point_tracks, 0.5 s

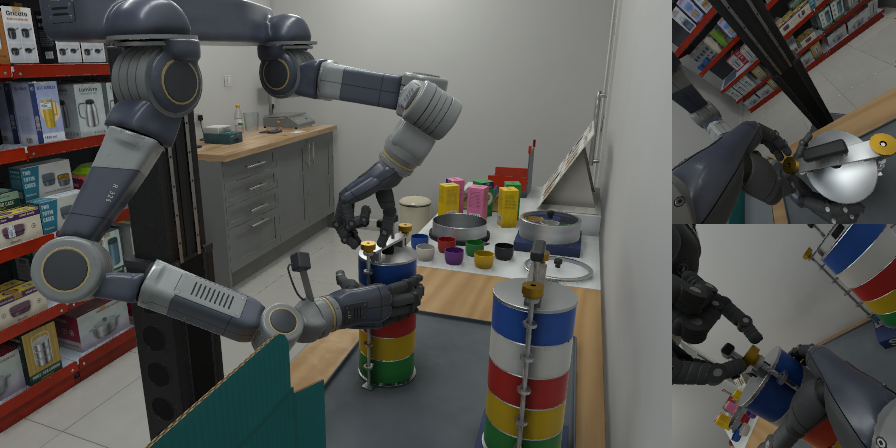R 77 95 969, 28 -29 92, 96 6 -27, 96, tips 15 -24 117, 21 117 118, 4 117 118, -12 118 115, -29 114 95. L 54 26 904, 7 96 27, 95 1 -32, 29, tips 15 -25 124, 23 -69 126, 6 -69 125, -10 -40 63, -21 -39 57. Base. Camera 575, -2 -96 -29
0: (362.9, 304.9, 0.859)
1: (346.8, 273.5, 0.984)
2: (410.7, 279.3, 0.953)
3: (0.015, -0.024, 0.117)
4: (0.021, 0.117, 0.118)
5: (0.004, 0.117, 0.118)
6: (-0.012, 0.118, 0.115)
7: (-0.029, 0.114, 0.095)
10: (362.9, 167.4, 0.872)
11: (381.6, 239.0, 0.896)
12: (353.2, 238.3, 0.912)
13: (0.015, -0.025, 0.124)
14: (0.023, -0.069, 0.126)
15: (0.006, -0.069, 0.125)
16: (-0.010, -0.040, 0.063)
17: (-0.021, -0.039, 0.057)
base: (0.000, 0.000, 0.000)

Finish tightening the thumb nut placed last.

0: (363.2, 304.2, 0.859)
1: (347.0, 273.0, 0.985)
2: (410.9, 278.8, 0.954)
3: (0.015, -0.023, 0.117)
5: (0.004, 0.118, 0.119)
10: (363.0, 169.0, 0.869)
11: (376.4, 237.9, 0.910)
12: (358.3, 241.2, 0.902)
13: (0.015, -0.035, 0.124)
14: (0.023, -0.062, 0.125)
15: (0.006, -0.059, 0.125)
16: (-0.010, -0.040, 0.065)
17: (-0.021, -0.039, 0.060)
